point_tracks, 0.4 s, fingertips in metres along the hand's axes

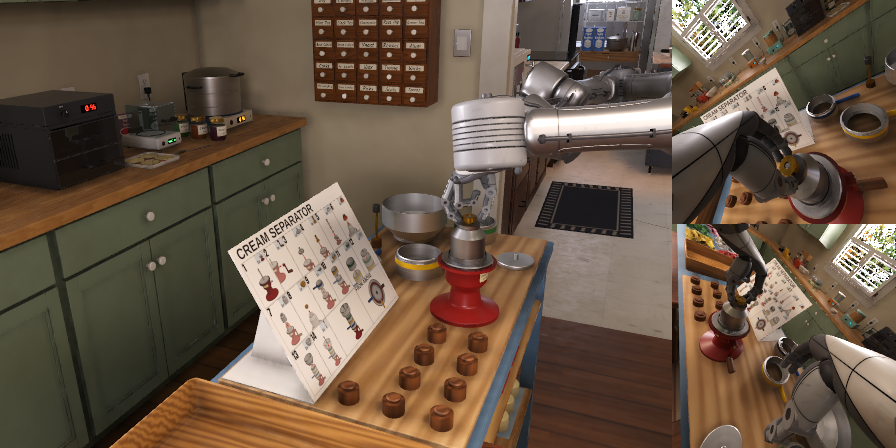R 394 -125 1466, 2 93 35, -97 11 -23, 83, tips 10 1 134, 26 100 135, 7 101 136, -11 43 71. L 276 -18 1265, 2 93 36, 99 3 -13, 30, tips 15 -27 135, 25 -73 135, 7 -74 135, -11 -43 71. Base. Camera 679, -2 -93 -35
0: (503.2, 120.9, 1.424)
1: (518.9, 168.7, 1.478)
2: (479.9, 172.7, 1.454)
3 thumb: (0.010, 0.001, 0.134)
4 index: (0.026, 0.100, 0.135)
5 middle: (0.007, 0.101, 0.136)
6 ring: (-0.011, 0.043, 0.071)
10: (472.1, 158.0, 1.222)
11: (481.0, 214.7, 1.262)
12: (456.3, 214.1, 1.269)
13 thumb: (0.015, -0.027, 0.135)
14 index: (0.025, -0.073, 0.135)
15 middle: (0.007, -0.074, 0.135)
16 ring: (-0.011, -0.043, 0.071)
base: (0.000, 0.000, 0.000)

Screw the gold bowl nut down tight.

0: (503.6, 120.6, 1.421)
1: (519.3, 168.5, 1.475)
2: (480.2, 172.5, 1.451)
3 thumb: (0.010, 0.000, 0.134)
10: (472.5, 157.3, 1.221)
11: (481.2, 214.4, 1.260)
12: (456.6, 213.7, 1.266)
13 thumb: (0.015, -0.027, 0.134)
14 index: (0.025, -0.074, 0.135)
16 ring: (-0.011, -0.044, 0.071)
base: (0.000, 0.000, -0.001)
